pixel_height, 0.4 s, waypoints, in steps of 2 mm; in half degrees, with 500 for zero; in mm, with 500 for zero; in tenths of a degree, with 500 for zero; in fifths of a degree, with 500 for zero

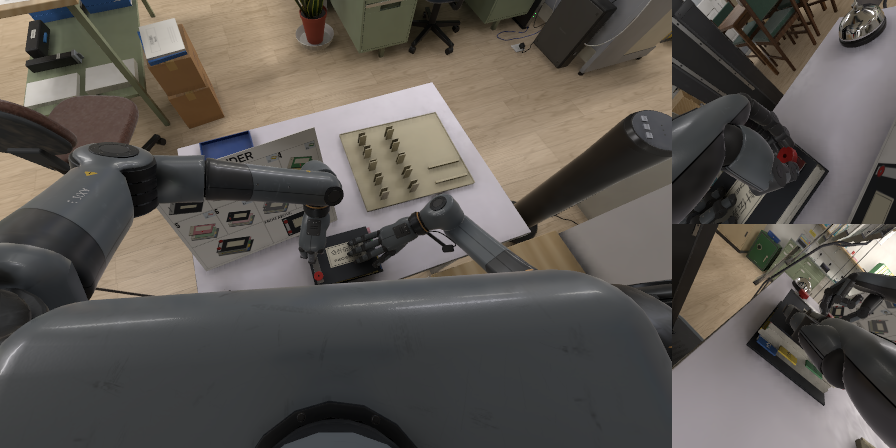R 138 775 228, -24 97 -4, -92 -24 -31, 28, tips 58 103 74, 33 143 96, 6 153 101, -22 145 97. L -69 715 221, 1 100 0, 11 0 99, 15, tips 17 -32 123, 25 -64 124, 6 -64 124, -13 -41 58. Base. Head -4 68. Camera 1501, 0 93 38, 100 0 0

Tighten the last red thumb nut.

R381251358501500492485t500500500i499498502m498476520r500500500 L311246392500598500485t501485496i499508498m500508497r500499499 B500500500
